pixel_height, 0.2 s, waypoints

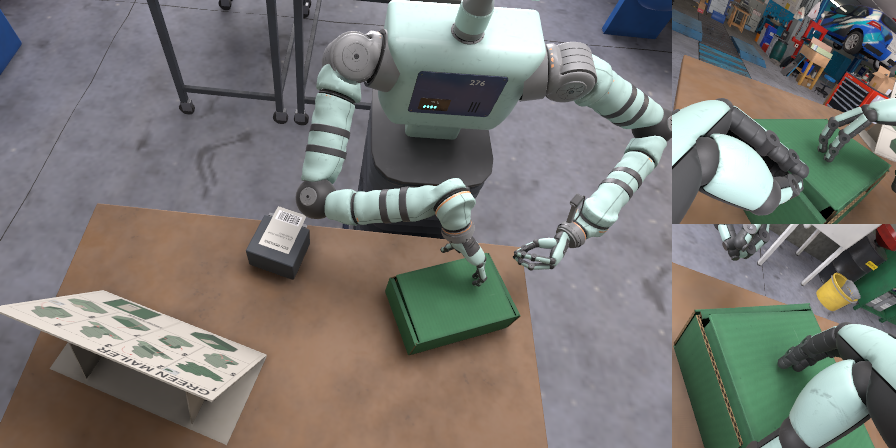R 322 909 448, -7 99 7, 71 10 -70, 81, tips 13 -10 103, 18 79 106, 4 89 105. L 456 898 471, -96 27 8, 8 0 100, 0, tips 10 -35 102, 19 -40 105, 4 -42 105. Base. Camera 1023, 4 86 52, 100 -4 0

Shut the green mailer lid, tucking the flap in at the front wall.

R462261126500500501500t500500501i500510498m499500500 L518253125499500499500t501499500i500500500m500500500 B500500501
